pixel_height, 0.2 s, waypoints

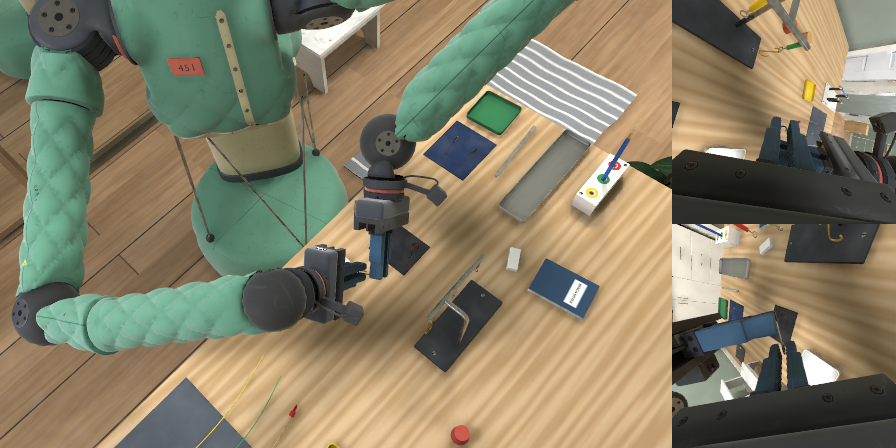R -25 852 387, 53 69 49, -10 63 -77, 8. L 11 832 379, -10 64 -76, -45 -71 -54, 10. Camera 974, -6 87 49, 100 7 0

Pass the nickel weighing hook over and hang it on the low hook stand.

R357271123501500500497 L378269143500500500498
